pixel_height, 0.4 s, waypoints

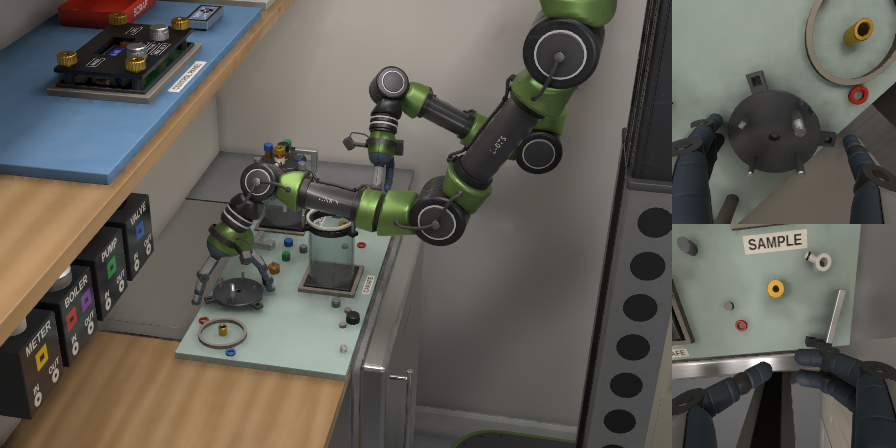R 101 1010 1936, 0 100 0, 21 0 98, 21, tips 0 -20 130, 12 19 130, -12 19 131. L -198 1078 1661, 0 100 0, -92 0 -39, 126, tips 0 75 145, 12 -73 147, -12 -73 147. Base. Camera 1117, 0 49 87, 100 0 0

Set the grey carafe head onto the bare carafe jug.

R380194107500500500499t500500500i500499500m500500500 L232290035500500500493t500493500i500507500m500507500 B500500500
